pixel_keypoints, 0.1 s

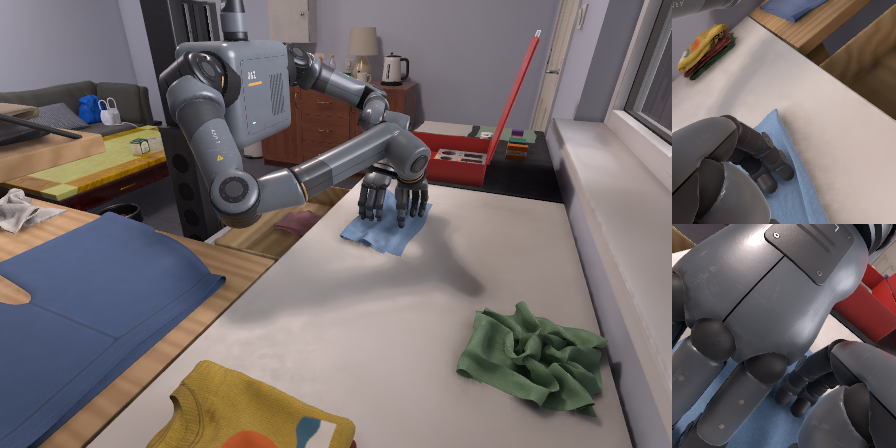R 176 -20 929, 0 88 47, 41 -43 81, 51, tips 17 13 124, 27 80 124, 6 81 125, -16 81 121. L 94 -39 958, -1 88 47, 41 -42 81, 52, tips 17 -12 124, 27 -81 125, 6 -81 125, -16 -81 121. Base. Camera 1199, 0 -88 -47

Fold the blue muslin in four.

R572422502564497505571482498t500500500i500500500m500499500r500500500 L537413502539470505529488498t500500500i500500500m500500500r500501500 B500500500
